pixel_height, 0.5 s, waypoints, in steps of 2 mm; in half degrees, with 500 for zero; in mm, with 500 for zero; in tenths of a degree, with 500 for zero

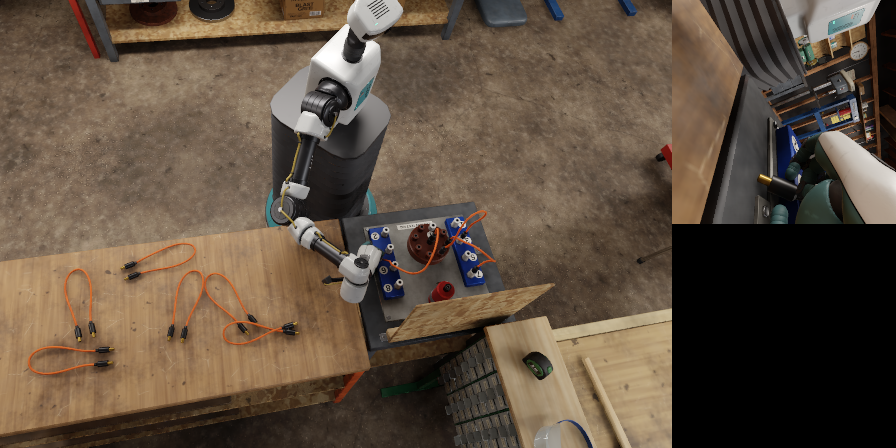R 275 1522 643, 49 84 25, 3 -31 95, 16, tips 17 25 106, 17 69 108, 6 43 74, -10 40 66, -21 39 60. Base. Camera 2387, 9 89 45, 100 -10 0

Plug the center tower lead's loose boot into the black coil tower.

R372258432500500500492t500505500i500495500m500500501r500500500l500500500 B500500500
